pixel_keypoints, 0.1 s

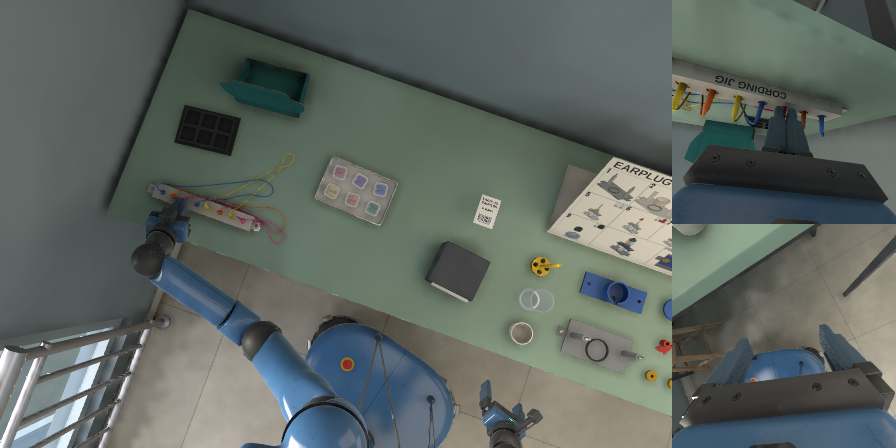R 433 455 1441, 21 -35 91, 80 59 4, 94. L -395 -49 1412, 11 -58 81, -99 -17 1, 5. Base. Camera 2245, 0 -10 -99

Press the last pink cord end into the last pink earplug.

R666804500646737500680775500 L331512510344471510351472510 B500500500
